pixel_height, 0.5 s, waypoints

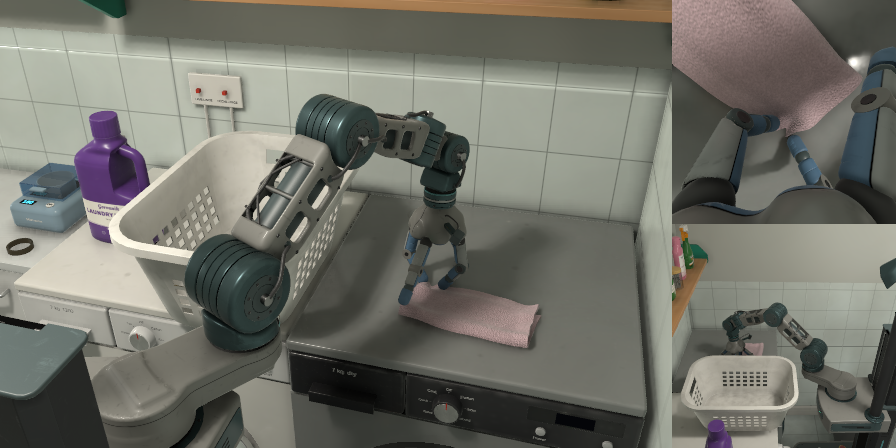R 164 792 1121, -4 99 -10, -85 2 53, 22, tips 0 -21 157, 124 0 138, 0 20 158, -124 0 138. Camera 811, -2 51 86, 100 3 0

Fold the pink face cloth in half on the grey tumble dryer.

R435279018499501499484t500508500i500500501m500491500r500500500
